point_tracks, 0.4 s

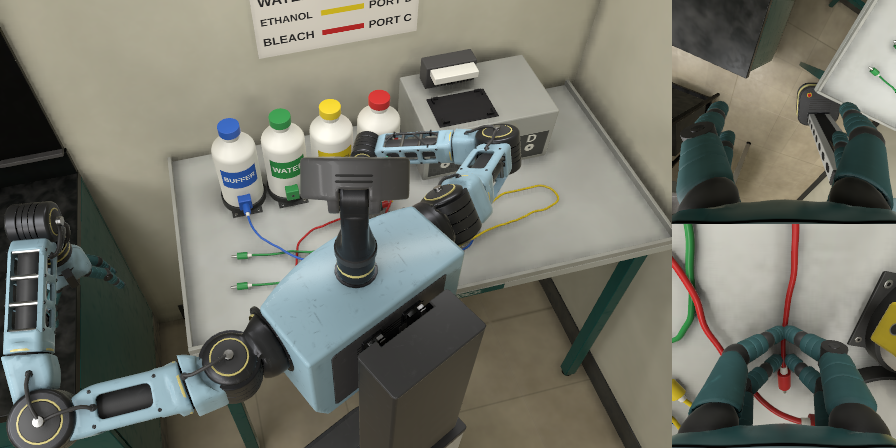R 77 -38 1670, 3 61 79, -41 -72 56, 0, tips 19 -5 131, 19 6 132, -19 8 132, -19 -9 132. L -470 133 1190, 4 61 79, 79 -51 35, 112, tips 19 66 131, 19 -66 131, -19 -66 131, -19 66 131. Base. Camera 1325, -4 -61 -79
0: (365.0, 177.7, 1.575)
1: (366.2, 211.0, 1.664)
2: (362.9, 205.6, 1.675)
3: (0.019, -0.005, 0.131)
4: (0.019, 0.006, 0.132)
5: (-0.019, 0.008, 0.132)
6: (-0.019, -0.009, 0.132)
10: (57.3, 258.3, 1.095)
11: (114.0, 275.9, 1.213)
12: (48.3, 314.7, 1.166)
13: (0.019, 0.066, 0.131)
14: (0.019, -0.066, 0.131)
15: (-0.019, -0.066, 0.131)
16: (-0.019, 0.066, 0.131)
base: (0.000, 0.000, 0.000)

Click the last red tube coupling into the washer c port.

0: (365.0, 176.4, 1.571)
1: (369.2, 214.7, 1.651)
2: (359.9, 199.7, 1.682)
3: (0.019, -0.025, 0.131)
4: (0.019, 0.026, 0.131)
5: (-0.019, 0.026, 0.131)
6: (-0.019, -0.026, 0.130)
10: (57.3, 258.4, 1.095)
11: (114.0, 275.9, 1.213)
12: (48.3, 314.7, 1.166)
